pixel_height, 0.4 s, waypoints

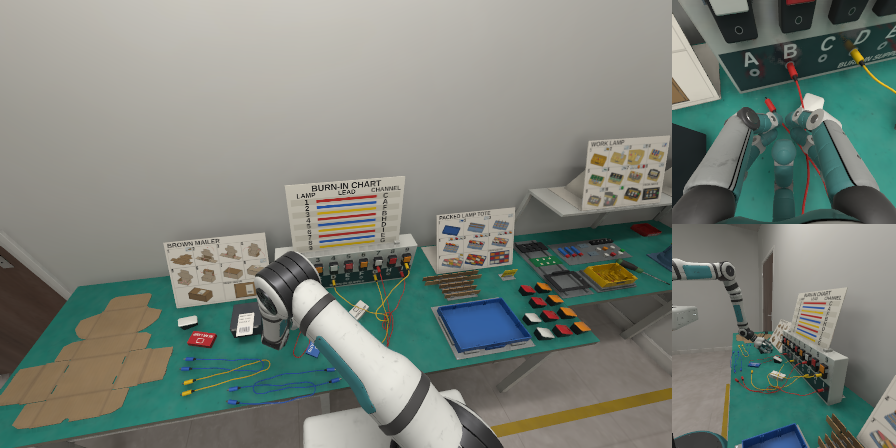R -165 930 574, 9 62 78, 53 64 -56, 20, tips 0 -16 146, 16 -5 147, 10 13 146, 12 -17 93, -16 -5 147. Base. Camera 1009, 0 64 77, 100 0 0

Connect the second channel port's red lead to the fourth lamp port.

R287310068501505500499t500500500i501500500m500500500r500499500l500500500 B500500500
